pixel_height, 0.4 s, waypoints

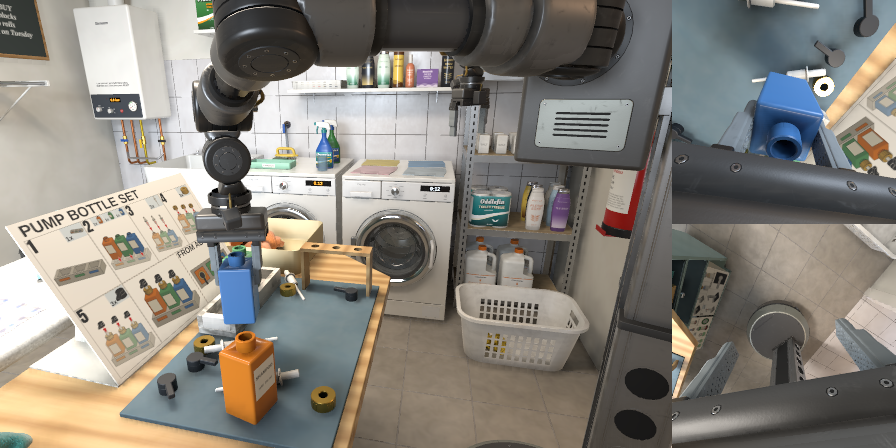R 393 122 1226, 1 100 0, 86 -1 51, 110. L -175 307 634, 0 100 0, -100 0 -4, 55. Base. Camera 453, 0 32 95, 100 1 0

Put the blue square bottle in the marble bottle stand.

R467130331 L222263141501529501488 B500500500
